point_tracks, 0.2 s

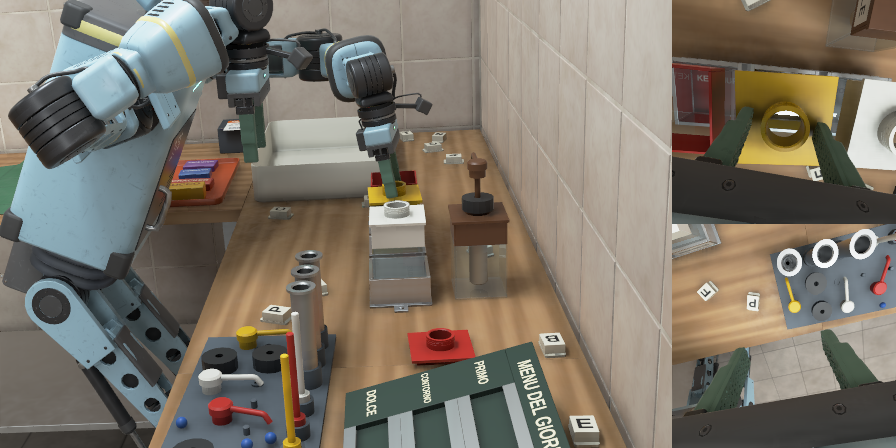R -122 -116 1417, 6 94 34, -6 34 -94, 72. L 106 -71 1745, 22 93 30, -16 34 -93, 60. Base. Camera 684, -6 -94 -33
0: (246.2, 66.0, 1.377)
1: (258.0, 137.9, 1.460)
2: (249.4, 154.1, 1.374)
10: (378.6, 121.9, 1.709)
11: (389.9, 191.0, 1.708)
12: (394.5, 178.0, 1.782)
base: (0.000, 0.000, 0.000)

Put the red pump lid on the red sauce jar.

0: (244.7, 69.7, 1.372)
1: (257.2, 141.6, 1.455)
2: (247.4, 158.1, 1.369)
10: (378.5, 121.9, 1.710)
11: (389.8, 190.9, 1.708)
12: (394.4, 178.0, 1.782)
